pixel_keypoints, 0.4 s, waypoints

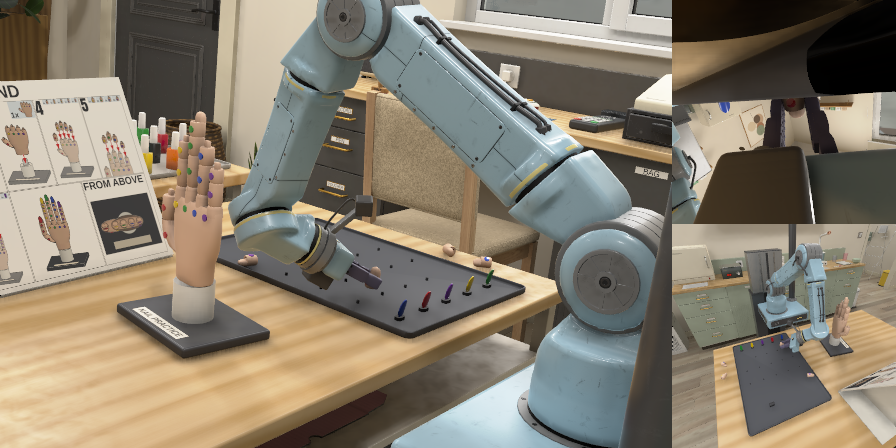R 51 81 1322, 78 45 44, -33 -30 90, 21. Base. Camera 466, 10 -96 -27

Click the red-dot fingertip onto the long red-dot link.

R468537502536594509531587495 B500500500
